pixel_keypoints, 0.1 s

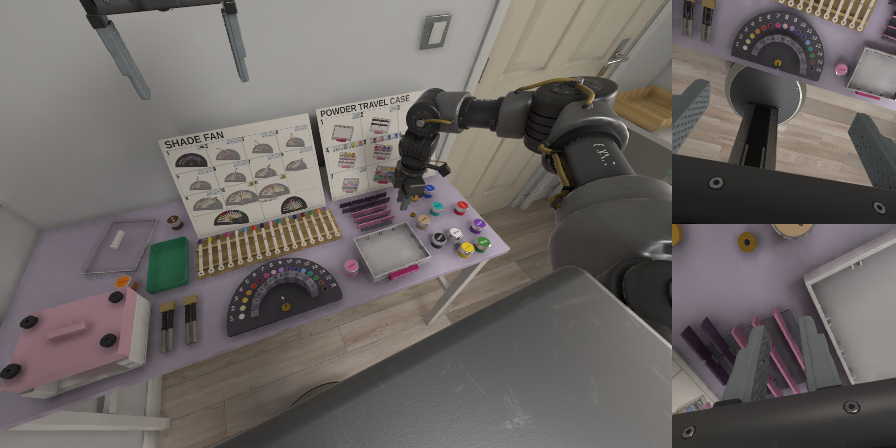R 202 -65 791, 0 63 78, 13 77 -62, 24. L -181 -186 331, 0 62 78, 91 -32 25, 110. Base. Camera 674, 0 -62 -78

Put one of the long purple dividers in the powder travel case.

R554410542545449534549461542 L302108502 B500500500
